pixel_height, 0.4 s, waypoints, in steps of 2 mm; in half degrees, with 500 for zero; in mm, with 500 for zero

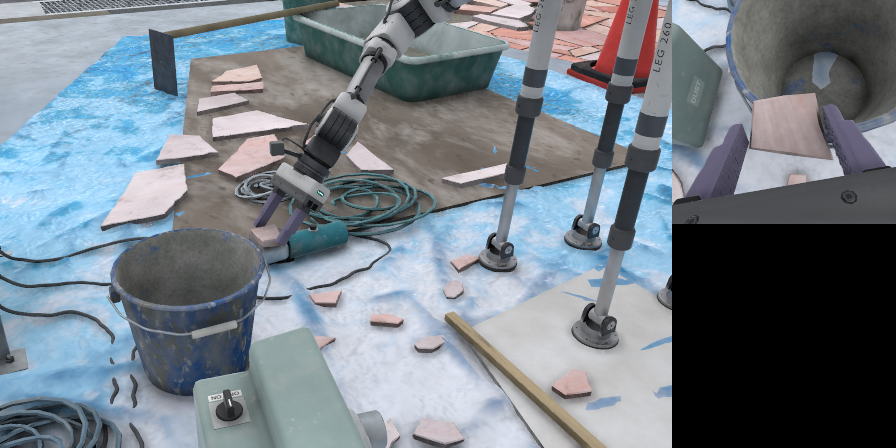R -100 621 1096, -52 75 -41, -61 1 79, 65. Camera 917, 2 48 88, 100 -3 0

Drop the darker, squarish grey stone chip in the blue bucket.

R241229146500505501490
